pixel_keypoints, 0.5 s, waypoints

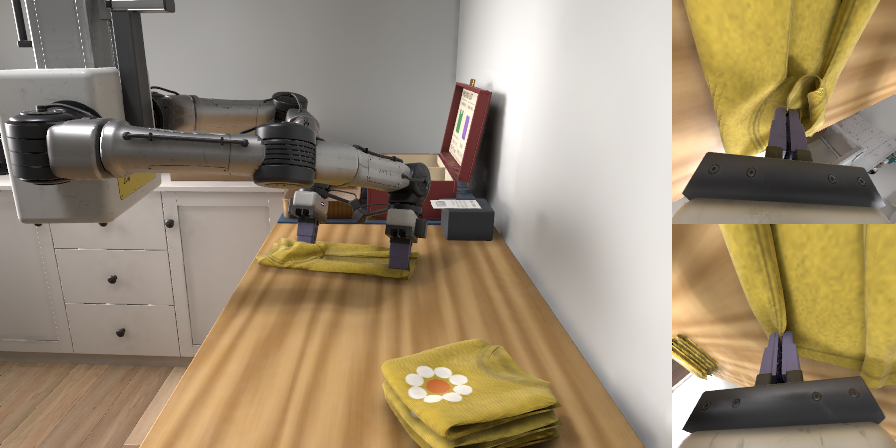R 128 80 1060, -13 98 -15, 28 18 94, 2. L -67 38 1166, -13 98 -15, -28 -18 -94, 2. Base. Camera 427, -1 -95 -31

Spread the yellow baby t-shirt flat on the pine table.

R569472501561556497563559503 L477449503469526505471527499 B500500500
